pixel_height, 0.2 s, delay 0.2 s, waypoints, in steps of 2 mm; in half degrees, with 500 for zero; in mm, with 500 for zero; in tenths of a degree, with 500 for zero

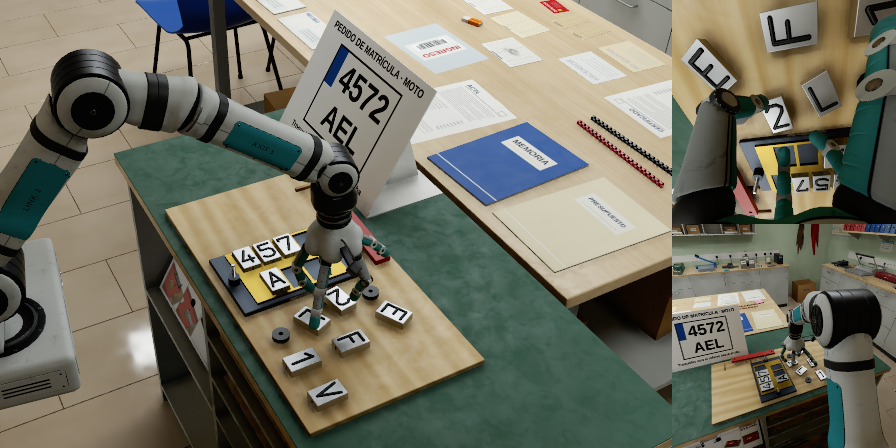R 11 1073 1190, 1 100 1, -82 1 57, 68, tips 0 -42 147, 113 -37 129, 25 34 146, -24 34 147, -112 -36 129. Base. Camera 1990, 1 62 79, 100 -1 0

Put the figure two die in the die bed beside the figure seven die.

R334286456499499501499t500500500i499501501m500501500r500499499l500500500 B500500500
